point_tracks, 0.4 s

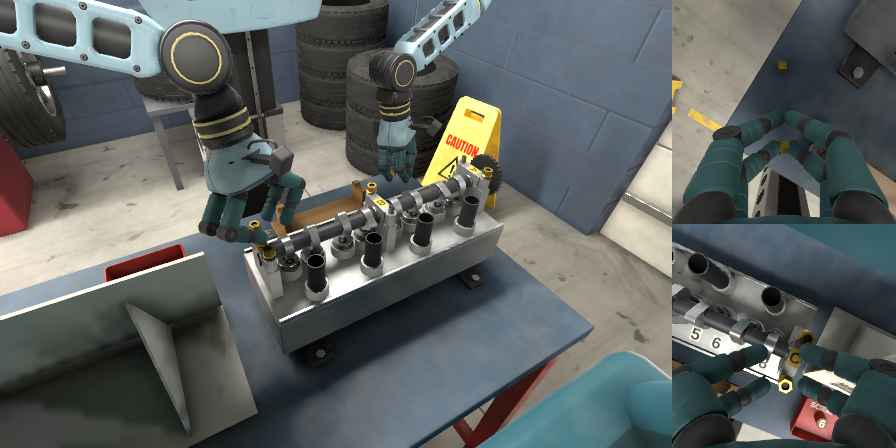R -88 16 484, 23 83 50, -61 53 -59, 26, tips 19 -21 109, 19 21 109, -19 21 109, -19 -21 109. L 139 -110 819, 15 79 59, -46 59 -66, 0, tips 19 8 130, 19 -7 129, -19 -10 130, -19 11 130. Base. Camera 509, 0 -75 -66
0: (233.3, 149.4, 0.424)
1: (279.7, 225.8, 0.498)
2: (254.5, 245.0, 0.470)
3: (0.019, -0.021, 0.109)
4: (0.019, 0.021, 0.109)
5: (-0.019, 0.021, 0.109)
6: (-0.019, -0.021, 0.109)
10: (394.8, 121.5, 0.748)
11: (396.4, 175.6, 0.813)
12: (399.5, 171.1, 0.826)
13: (0.019, 0.008, 0.130)
14: (0.019, -0.007, 0.129)
15: (-0.019, -0.010, 0.130)
16: (-0.019, 0.011, 0.130)
base: (0.000, 0.000, 0.000)

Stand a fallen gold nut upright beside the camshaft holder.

0: (233.2, 149.5, 0.424)
1: (279.8, 225.8, 0.498)
2: (254.5, 245.2, 0.470)
10: (374.6, 112.8, 0.705)
11: (371.5, 171.9, 0.765)
12: (379.9, 169.5, 0.772)
13: (0.019, 0.003, 0.128)
14: (0.019, -0.001, 0.126)
15: (-0.019, -0.002, 0.126)
16: (-0.019, 0.002, 0.126)
